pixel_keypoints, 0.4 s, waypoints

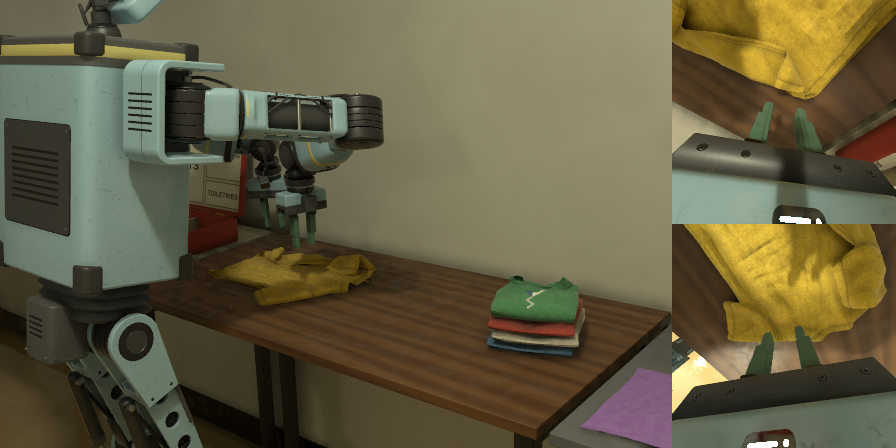R -76 39 1850, 5 97 25, 83 -18 54, 30. L -162 -5 2095, 10 95 30, -96 1 29, 30. Base. Camera 1408, -5 -97 -26

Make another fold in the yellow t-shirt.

R484455530479530529494524531 L435444498432509499448510497 B500500500
